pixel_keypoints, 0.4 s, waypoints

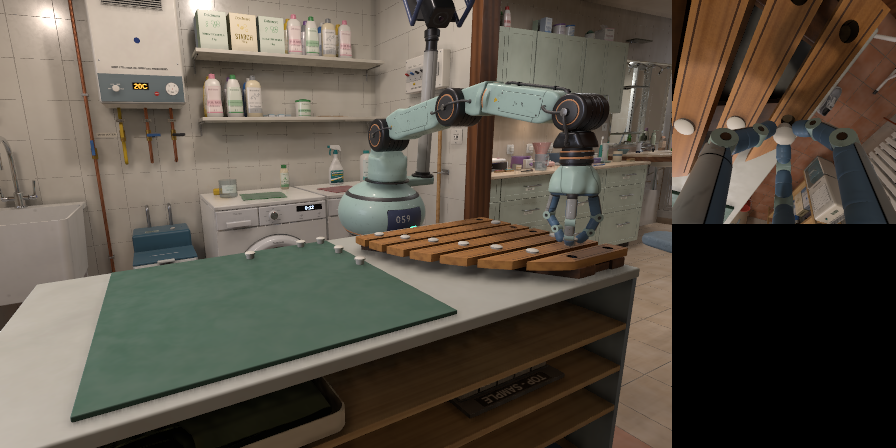R 489 27 802, 4 98 19, 44 15 -88, 21, tips 0 -18 146, 17 9 146, -15 8 146. Base. Camera 294, -3 -98 -21

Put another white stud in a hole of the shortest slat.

R738444501727528493739532509t500511496i488493493m514493493 B500500500
